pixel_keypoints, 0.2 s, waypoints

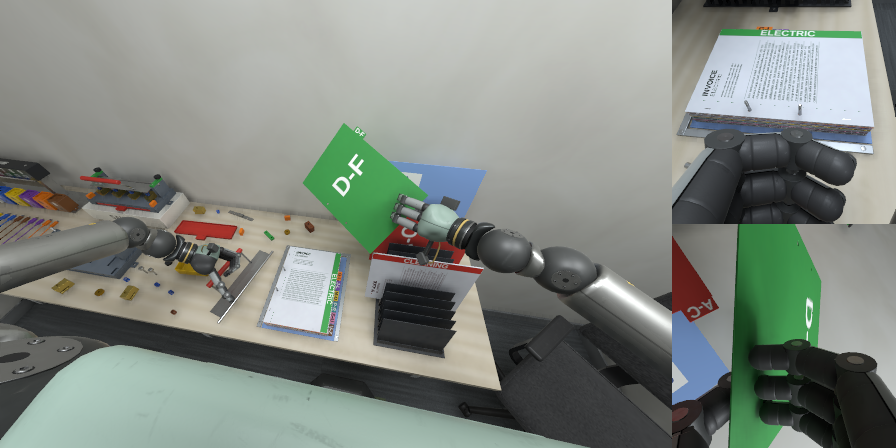R 146 -45 549, -63 -40 67, -71 -4 -70, 0, tips 0 -23 145, 23 -12 128, 0 -12 128, -23 -12 129. L -295 146 715, 77 40 49, -10 84 -53, 55, tips 0 94 133, 23 22 98, 0 22 98, -23 22 98. Base. Head 10 50. Camera 797, 0 -64 -77

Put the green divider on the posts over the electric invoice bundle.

R581527517543494518539491519t500531485i500494495m500494496r500492495 L367548500403582504411552497t500500500i500500501m500500500r500500500 B500500500 E499499
